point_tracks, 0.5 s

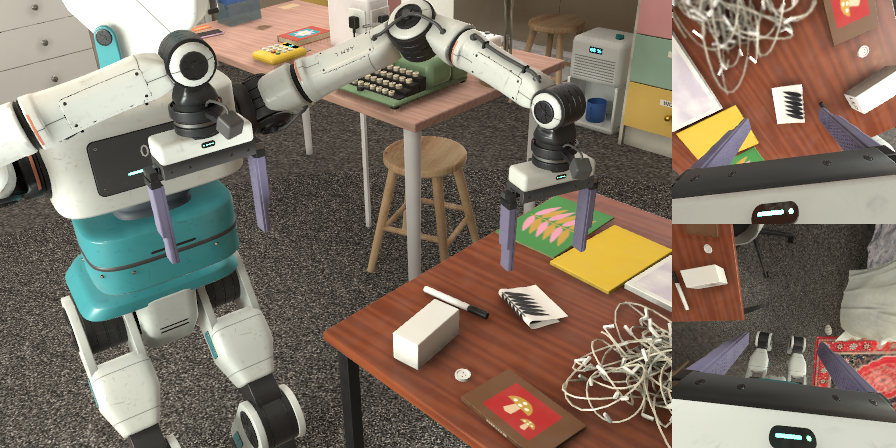R -166 18 1015, 7 86 51, -86 31 -41, 128. L 347 47 1195, 6 86 51, -94 22 -26, 128. Camera 1524, -7 -86 -51
0: (204.4, 159.1, 0.954)
1: (264.9, 219.5, 1.045)
2: (168.3, 252.7, 0.984)
10: (549.2, 187.4, 1.135)
11: (504.0, 261.5, 1.176)
12: (580.5, 240.9, 1.215)

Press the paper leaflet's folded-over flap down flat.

done
